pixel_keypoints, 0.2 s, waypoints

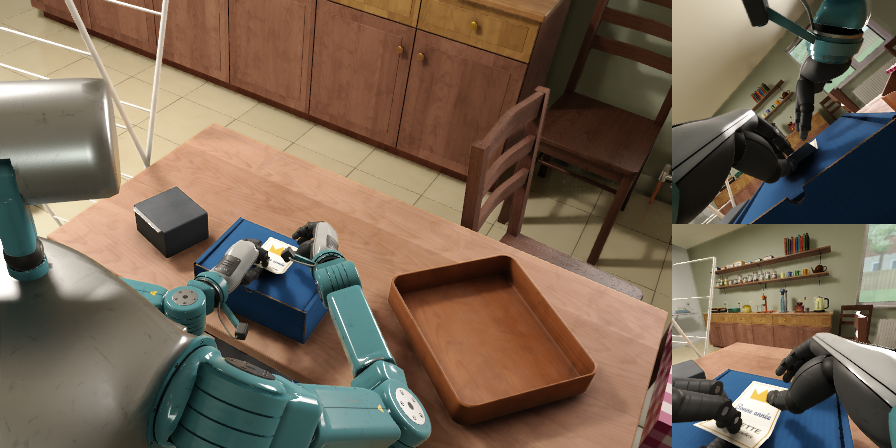R -81 41 1318, -64 14 76, 46 -72 52, 24, tips 15 27 125, 21 67 126, 4 66 126. L -145 79 1289, 27 14 95, -34 94 -4, 0, tips 15 -39 123, 21 -53 124, 4 -54 125. Base. Camera 1778, 9 -76 -65

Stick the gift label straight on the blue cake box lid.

R496519500453541501462520499t500500500i500500500m500499499 L398552499t500499500i500500500m500500500 B500500500
